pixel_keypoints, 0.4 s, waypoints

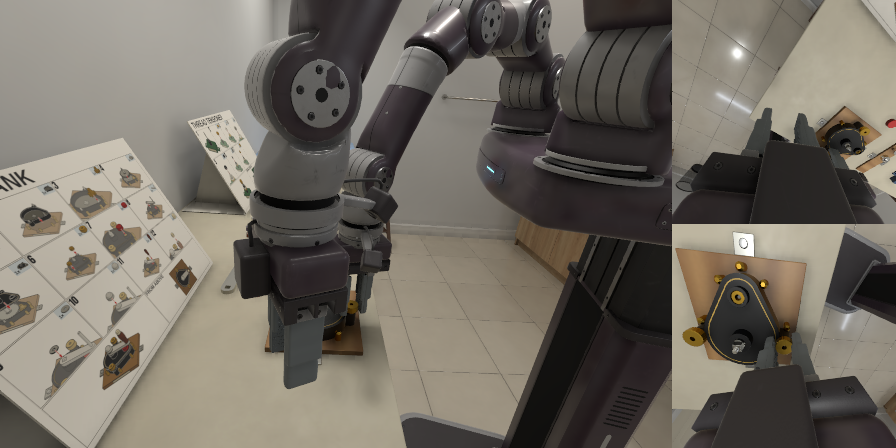R 26 134 564, -7 92 39, 95 -5 30, 23. L -40 118 307, -8 92 38, -43 -37 82, 34. Base. Camera 387, 7 -92 -38

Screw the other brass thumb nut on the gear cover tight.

R521522501509618509520616494 L460513501 B500500500
